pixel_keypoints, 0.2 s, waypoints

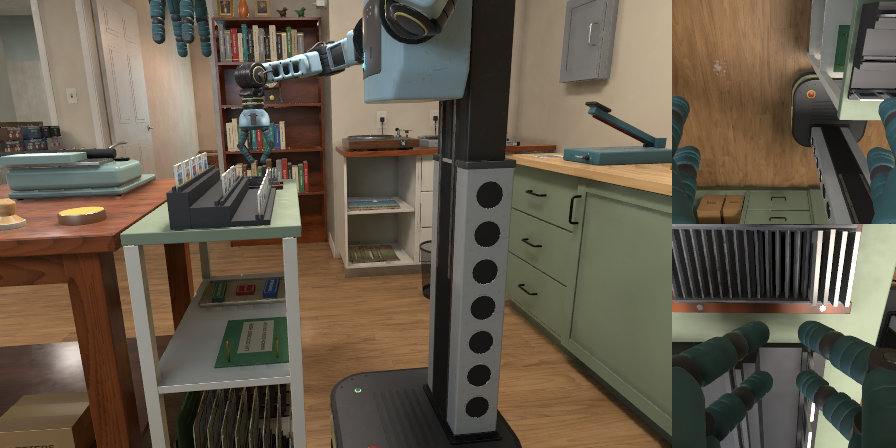R -222 -187 1242, 4 97 23, 99 -6 11, 17, tips 19 -16 131, 19 16 131, -19 16 131, -19 -16 131. L -217 -263 632, 3 97 24, -10 -23 97, 112, tips 19 66 131, 19 -66 131, -19 -66 131, -19 66 131. Base. Camera 1005, -2 -97 -24

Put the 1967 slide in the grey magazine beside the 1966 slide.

R406325449403395450414394449t500500500i500500500m500501500r500499500 L340113499359237500337214500 B500500500
